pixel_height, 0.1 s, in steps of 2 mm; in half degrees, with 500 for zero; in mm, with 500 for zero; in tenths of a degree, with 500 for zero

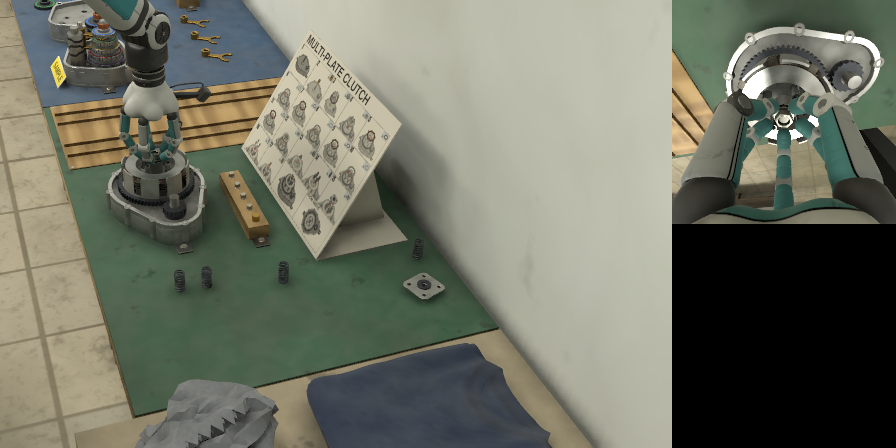R -295 936 1525, 0 100 0, -70 0 -72, 29, tips 0 -23 147, 21 -7 147, 13 18 147, -13 18 147, -21 -7 147. Base. Camera 1859, 3 58 81, 100 -6 0

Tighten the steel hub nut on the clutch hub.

R153150462500500500499t500502500i498500500m499498500r501499500l501501500
